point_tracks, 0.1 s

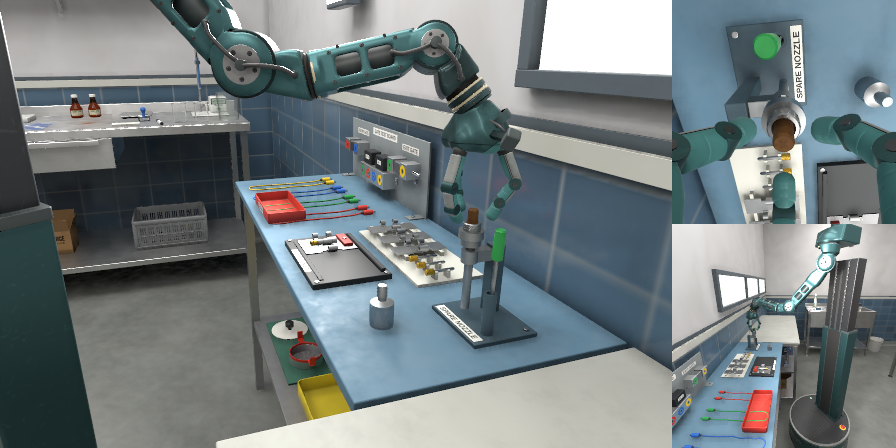R 204 -23 755, 0 95 32, -95 -9 28, 47, tips 0 -32 153, 27 16 153, -28 16 153. Base. Camera 406, 0 -95 -32
0: (476.0, 128.6, 0.716)
1: (492.0, 209.8, 0.745)
2: (446.4, 206.0, 0.764)
3: (0.000, -0.032, 0.153)
4: (0.027, 0.016, 0.153)
5: (-0.028, 0.016, 0.153)
base: (0.000, 0.000, 0.000)

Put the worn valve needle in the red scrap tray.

0: (476.2, 128.1, 0.716)
1: (491.7, 209.3, 0.745)
2: (447.3, 205.7, 0.764)
3: (0.000, -0.024, 0.153)
4: (0.023, 0.013, 0.154)
5: (-0.034, 0.020, 0.153)
